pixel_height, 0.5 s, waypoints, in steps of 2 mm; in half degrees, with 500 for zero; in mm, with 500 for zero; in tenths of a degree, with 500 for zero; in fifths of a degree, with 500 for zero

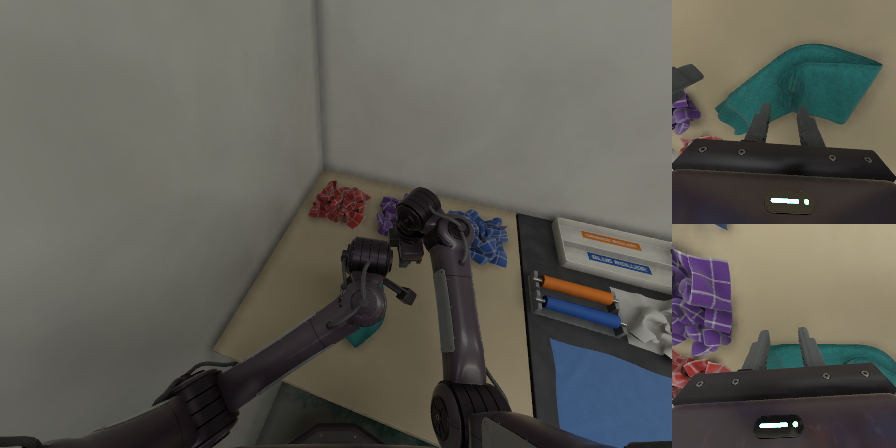R 170 594 412, 6 99 16, -2 16 -99, 36. L 66 597 321, 5 97 25, -66 22 -72, 34. Base. Head 0 49. Camera 1465, 0 75 66, 100 0 0

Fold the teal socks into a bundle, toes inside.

R399254435499501500500 L303304448498502483500 B500500500
